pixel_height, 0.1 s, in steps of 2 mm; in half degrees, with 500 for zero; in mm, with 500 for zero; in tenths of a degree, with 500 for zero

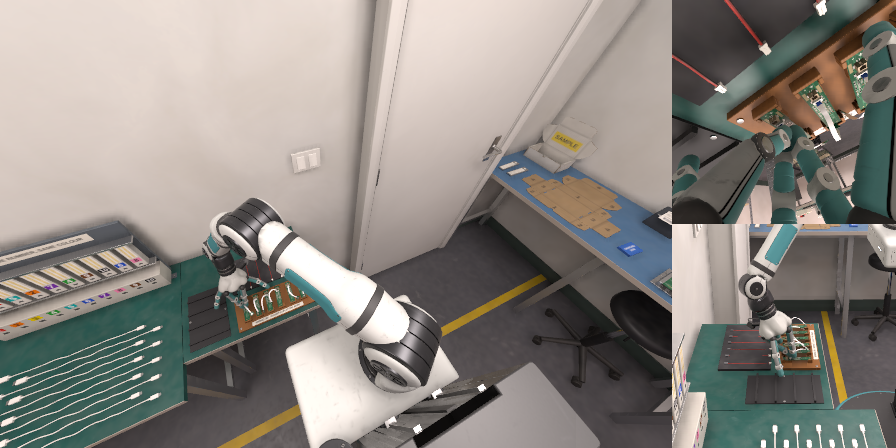R -355 890 339, 18 90 -40, 37 -44 -82, 0, tips 0 1 146, 98 -32 140, 7 7 152, -6 8 152, -98 -32 141. Base. Camera 1731, 0 77 63, 100 0 0

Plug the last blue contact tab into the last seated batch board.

R242302420500500500500t500503498i499500500m492490495r507490495l500500500 B500500500
